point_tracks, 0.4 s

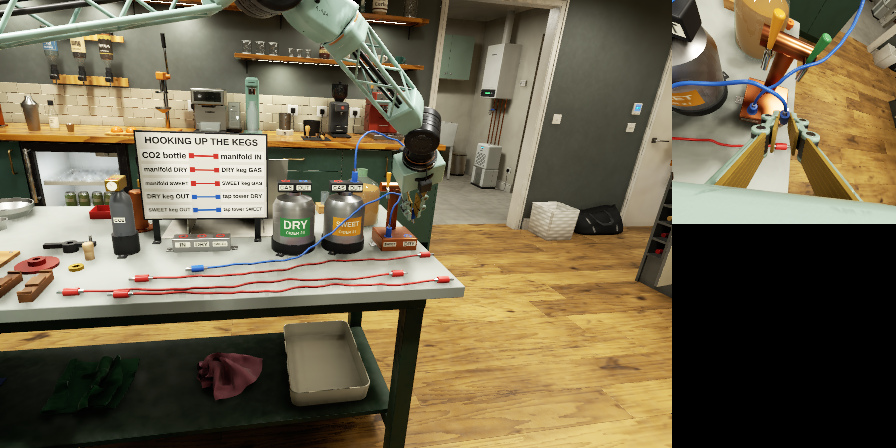R 241 -41 1219, 9 55 83, 96 -28 8, 17. Camera 497, 5 -94 -33
0: (414.6, 186.2, 1.119)
1: (405.9, 211.6, 1.218)
2: (417.1, 208.3, 1.221)

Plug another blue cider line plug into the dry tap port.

0: (418.8, 197.5, 1.143)
1: (407.8, 216.6, 1.249)
2: (414.0, 216.5, 1.250)
